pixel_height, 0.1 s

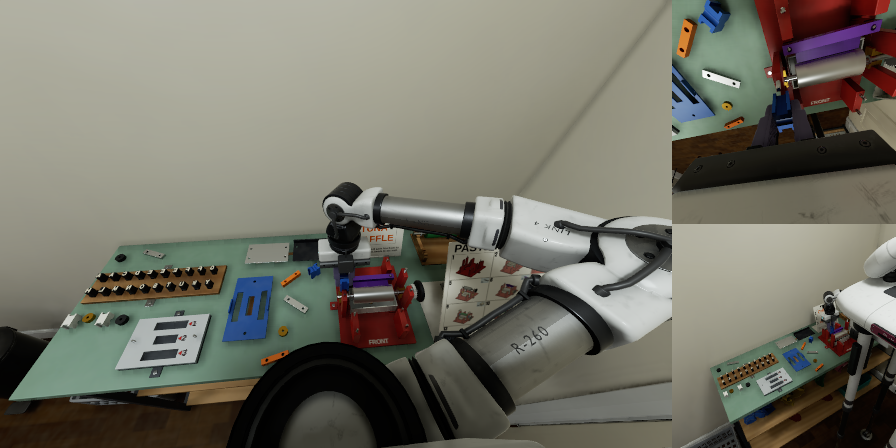R 20 502 278, 2 99 -17, 100 0 8, 21. Base. Camera 656, 0 73 68, 100 0 0

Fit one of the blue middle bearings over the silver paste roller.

R343279151501500501490 B500500500
